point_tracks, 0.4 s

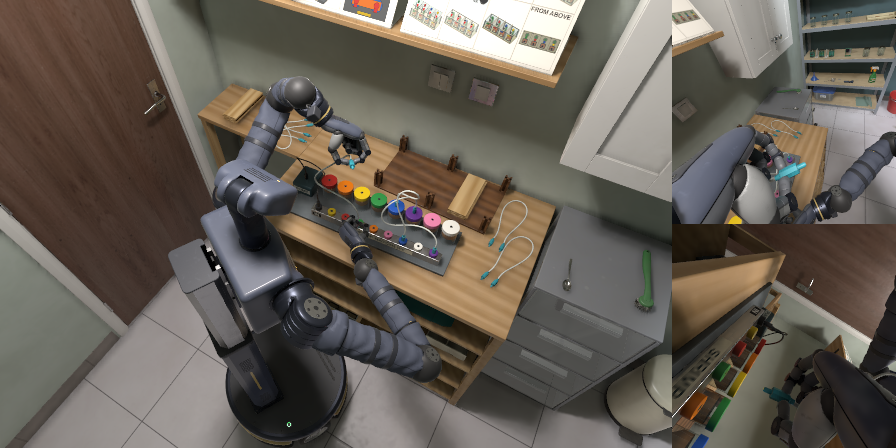R 78 -13 1473, 43 -64 64, -90 -35 25, 0, tips 18 35 105, 19 58 107, 6 44 66, -9 40 58, -21 40 53. L 40 -148 1123, 10 87 49, -98 16 -9, 1, tips 18 -35 106, 20 -57 107, 6 -45 63, -10 -43 56, -22 -42 51. Base. Camera 2204, -3 -58 -81
0: (343.3, 243.1, 1.396)
1: (361.1, 220.1, 1.470)
2: (355.6, 217.9, 1.475)
3: (0.018, 0.035, 0.105)
4: (0.019, 0.058, 0.107)
5: (0.006, 0.044, 0.066)
6: (-0.009, 0.040, 0.058)
7: (-0.021, 0.040, 0.053)
10: (346.6, 118.5, 1.064)
11: (346.6, 165.4, 1.122)
12: (354.6, 164.2, 1.124)
13: (0.018, -0.035, 0.106)
14: (0.020, -0.057, 0.107)
15: (0.006, -0.045, 0.063)
16: (-0.010, -0.043, 0.056)
17: (-0.022, -0.042, 0.051)
base: (0.000, 0.000, 0.000)

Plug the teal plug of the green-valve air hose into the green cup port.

0: (349.3, 211.1, 1.454)
1: (375.7, 196.7, 1.512)
2: (371.4, 193.4, 1.520)
3: (0.020, 0.051, 0.096)
4: (0.022, 0.041, 0.098)
5: (0.006, 0.045, 0.063)
6: (-0.010, 0.042, 0.057)
7: (-0.021, 0.041, 0.051)
10: (350.4, 118.6, 1.127)
11: (350.4, 163.1, 1.185)
12: (357.7, 162.0, 1.187)
13: (0.021, -0.051, 0.096)
14: (0.022, -0.041, 0.096)
